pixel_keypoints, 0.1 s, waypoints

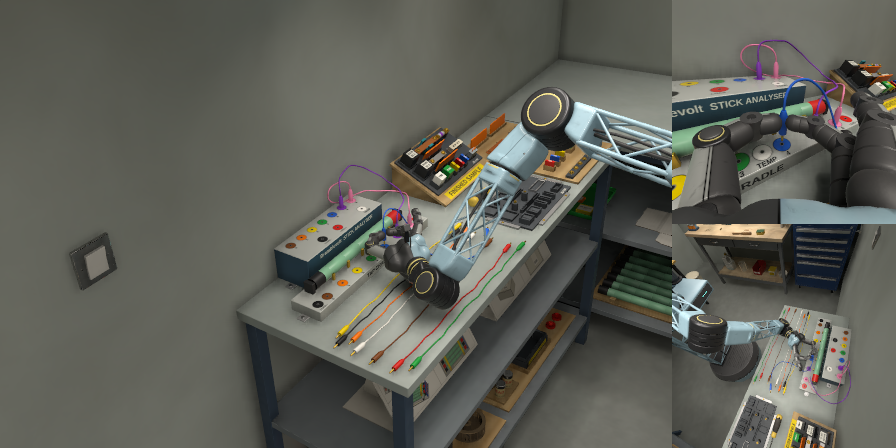R 127 23 1899, -38 -45 81, 92 -26 29, 3, tips 0 -15 159, 30 95 176, 0 12 161, -30 95 176. Base. Camera 1099, -7 -85 -52

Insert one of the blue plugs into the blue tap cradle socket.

R568550503544517503550515502t500519487i500501499m500471478r500501500 B500500500
